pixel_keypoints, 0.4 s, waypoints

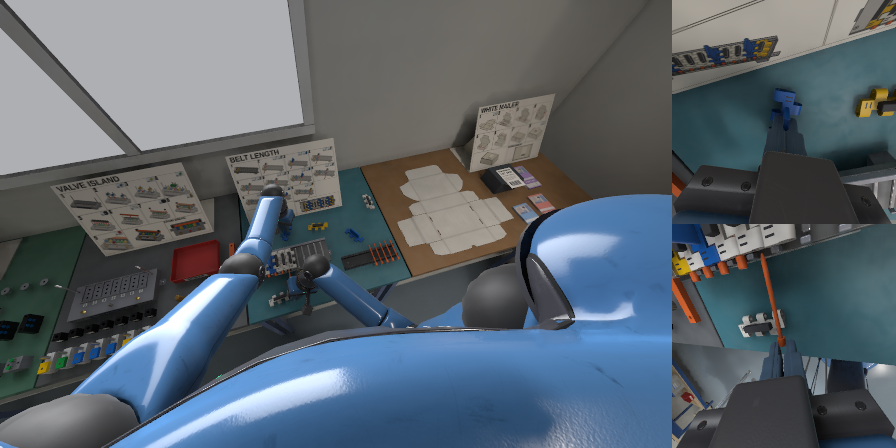R -144 251 785, -40 58 71, 87 1 49, 7. L -213 21 950, 0 53 85, 98 16 -10, 5. Base. Camera 848, 0 -53 -85

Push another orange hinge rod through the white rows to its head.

R468582505455603508460602502 L443481500451506500448505499 B500500500
